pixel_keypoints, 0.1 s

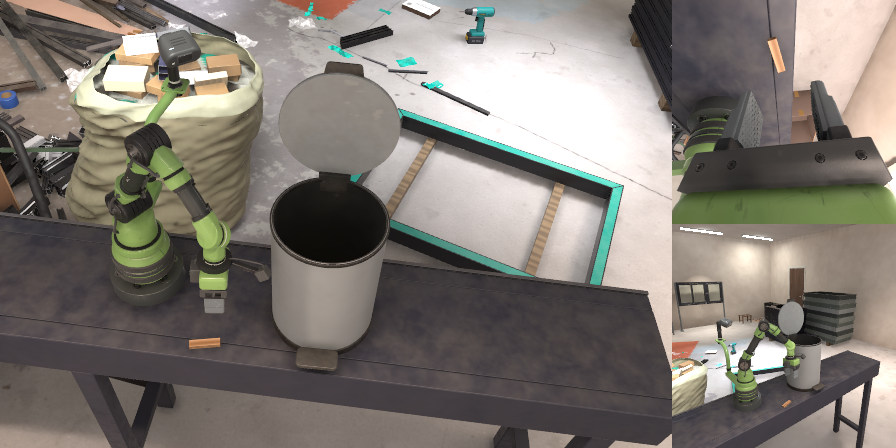R -253 152 1254, -11 74 66, 7 67 -74, 52. Camera 1240, 7 -67 -74

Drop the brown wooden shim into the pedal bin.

R374579543372613539370653543
